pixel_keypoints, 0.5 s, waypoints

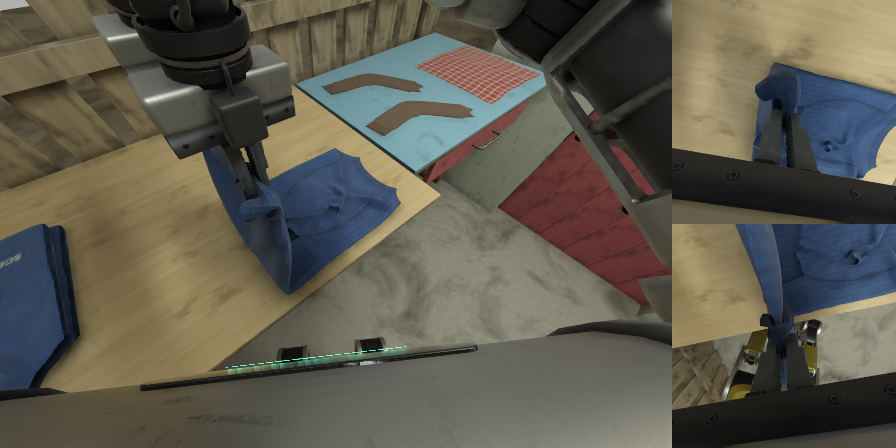R -99 -53 272, -3 56 83, 79 -50 36, 8. L -211 -170 350, -13 44 89, 78 -50 36, 7. Base. Head -6 57. Camera 1262, 0 -54 -84

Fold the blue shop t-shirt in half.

R361269490400443496417430491 L305197484362337486346345490 B500500487 E500499
